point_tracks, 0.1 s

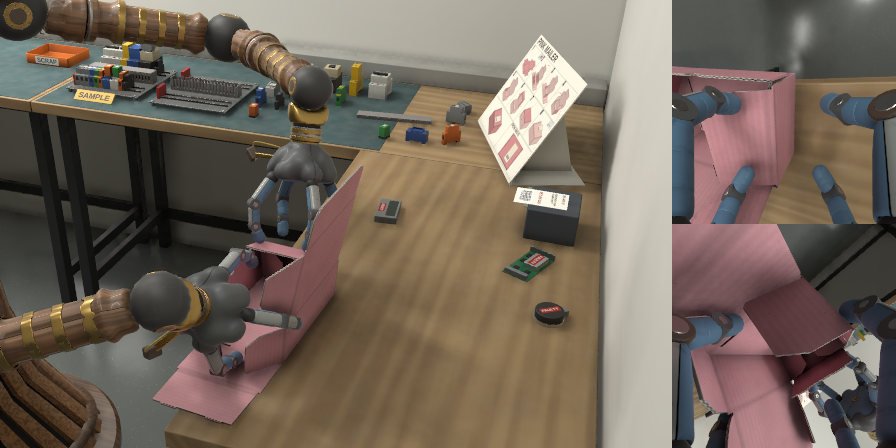R -159 153 1327, 28 17 95, 15 -98 13, 141, tips 0 -72 179, 90 0 179, 0 89 179, -95 -2 178. L -79 21 1516, -11 98 16, -40 -20 90, 113, tips 0 66 179, 71 -5 179, 0 -67 179, -66 0 179. Base. Camera 1707, 2 -87 -49
0: (210.8, 308.7, 1.214)
1: (233.2, 361.2, 1.317)
2: (248.9, 266.3, 1.338)
3: (0.000, -0.072, 0.179)
4: (0.090, 0.000, 0.179)
5: (0.000, 0.089, 0.179)
6: (-0.095, -0.002, 0.178)
10: (300.6, 172.5, 1.496)
11: (282.3, 227.1, 1.576)
12: (306.5, 241.6, 1.456)
13: (0.000, 0.066, 0.179)
14: (0.071, -0.005, 0.179)
15: (0.000, -0.067, 0.179)
16: (-0.066, 0.000, 0.179)
base: (0.000, 0.000, 0.000)

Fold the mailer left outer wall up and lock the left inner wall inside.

0: (211.4, 312.4, 1.219)
1: (233.3, 368.2, 1.323)
2: (249.4, 263.1, 1.343)
3: (0.000, -0.090, 0.179)
4: (0.088, 0.000, 0.179)
6: (-0.088, 0.000, 0.179)
10: (298.5, 178.7, 1.490)
11: (281.1, 233.4, 1.568)
12: (304.9, 248.0, 1.453)
13: (0.000, 0.063, 0.179)
14: (0.073, -0.004, 0.180)
15: (0.000, -0.064, 0.179)
16: (-0.063, 0.000, 0.179)
